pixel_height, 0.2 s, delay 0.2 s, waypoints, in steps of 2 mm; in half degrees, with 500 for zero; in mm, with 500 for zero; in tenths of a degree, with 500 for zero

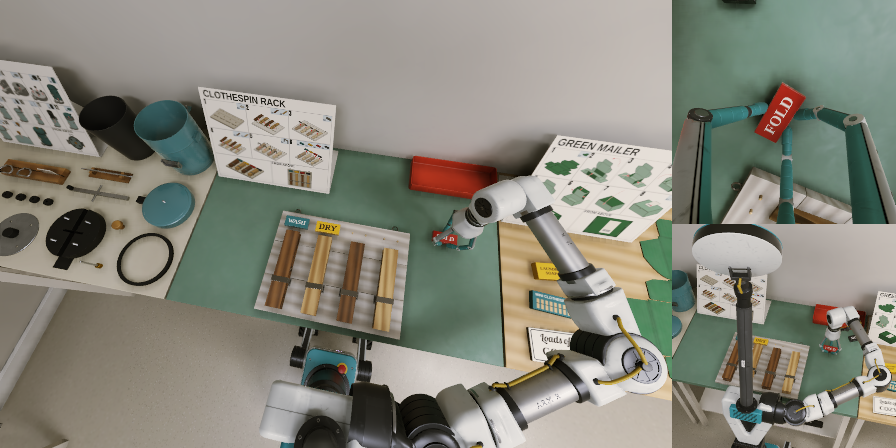R 353 796 247, 0 100 0, -22 0 -98, 32, tips 0 -31 199, 14 13 197, -13 13 197. Base. Camera 1635, -1 93 36, 100 1 0

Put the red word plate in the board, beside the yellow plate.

R427235445500498500486t500512497i497492498m502493498 B500500500
